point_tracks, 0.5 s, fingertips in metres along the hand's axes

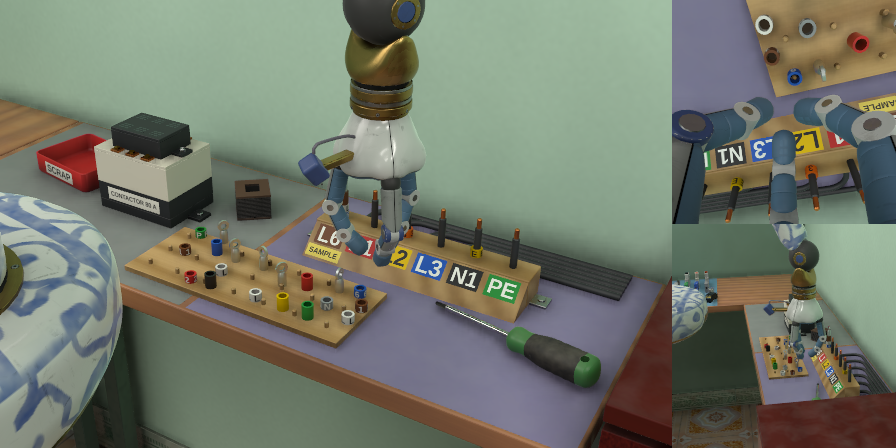R 42 21 914, 0 88 48, -25 -47 85, 18, tips 0 -17 147, 14 8 146, -15 9 147. Base. Camera 1243, 1 -88 -48
0: (378.9, 136.2, 0.856)
1: (381.0, 252.1, 0.898)
2: (370.3, 234.1, 0.930)
3 thumb: (0.000, -0.017, 0.147)
4 index: (0.014, 0.008, 0.146)
5 middle: (-0.015, 0.009, 0.147)
base: (0.000, 0.000, 0.000)

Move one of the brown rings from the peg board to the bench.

0: (364.1, 175.2, 0.844)
1: (363.2, 291.3, 0.885)
2: (359.6, 271.4, 0.918)
5 middle: (-0.014, 0.009, 0.146)
